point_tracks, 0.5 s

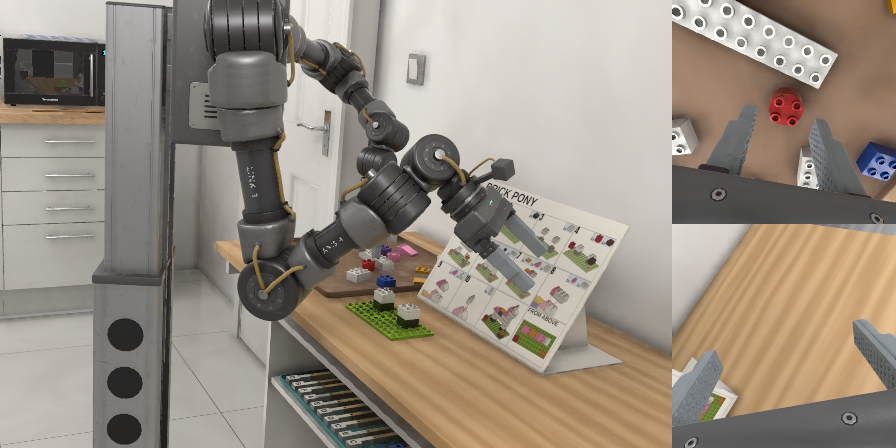R 284 59 1171, 71 70 0, -37 37 -85, 110. L 79 61 1925, -8 97 24, 60 24 -76, 45. Base. Camera 566, 7 -97 -24
0: (471.4, 205.5, 1.171)
1: (537.2, 245.6, 1.226)
2: (522.3, 283.0, 1.116)
10: (372.5, 199.6, 1.896)
11: (376.7, 252.1, 1.900)
12: (359.5, 245.0, 1.950)
base: (0.000, 0.000, 0.000)

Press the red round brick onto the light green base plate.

0: (471.6, 205.7, 1.171)
1: (537.4, 245.8, 1.226)
2: (522.6, 283.3, 1.115)
10: (372.5, 207.4, 1.900)
11: (377.2, 259.7, 1.903)
12: (359.9, 252.6, 1.953)
